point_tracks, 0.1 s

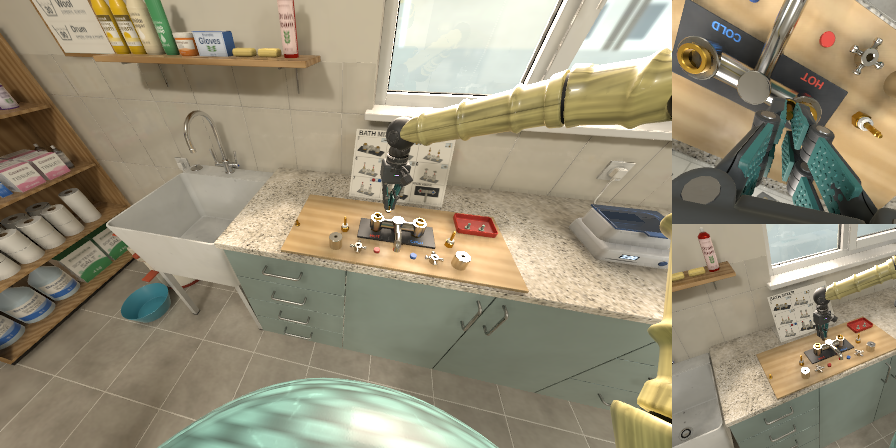R 183 -78 775, 0 75 66, -100 -1 1, 8. Base. Camera 612, 0 -75 -66
0: (394.0, 169.1, 0.696)
1: (392.1, 200.6, 0.775)
2: (383.8, 200.6, 0.775)
base: (0.000, 0.000, 0.000)

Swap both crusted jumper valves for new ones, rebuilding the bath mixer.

0: (410.7, 171.3, 0.694)
1: (405.9, 202.7, 0.773)
2: (400.1, 202.8, 0.773)
